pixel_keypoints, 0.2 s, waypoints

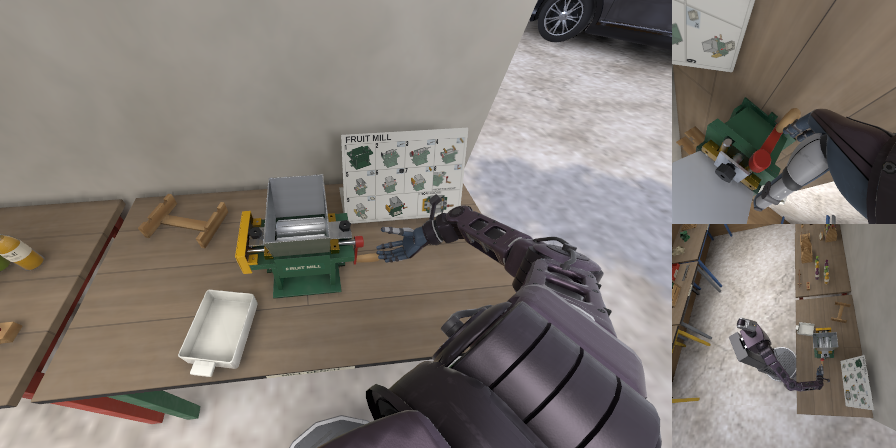R 125 44 748, -100 0 2, 1 59 80, 81, tips 12 -10 103, 17 85 105, 4 89 105, -10 89 102, -23 88 86. Base. Head -36 49. Camera 757, 0 -65 -76

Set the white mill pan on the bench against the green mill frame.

R592517482548502486544531479t500501500i500504498m500500500r500500500l500499500 B500500500 E500500
